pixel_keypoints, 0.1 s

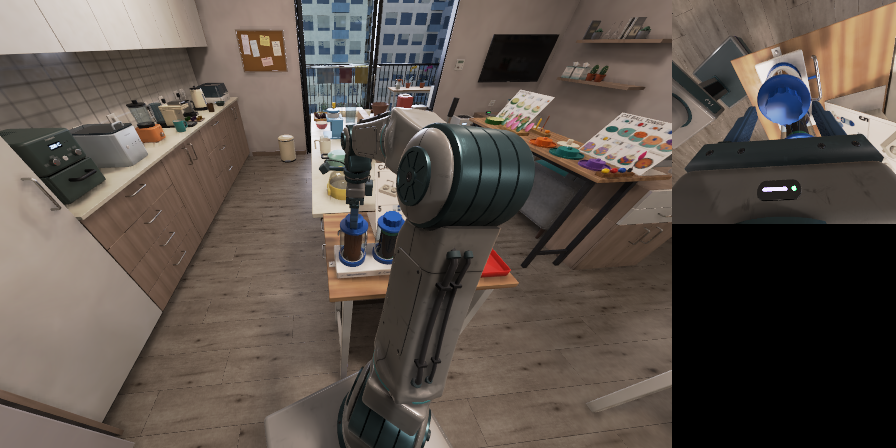R 56 -27 674, 1 78 63, 12 -62 77, 79. Base. Camera 622, 0 -78 -63

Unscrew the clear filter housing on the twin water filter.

R518440519516507519518478516 B500500500
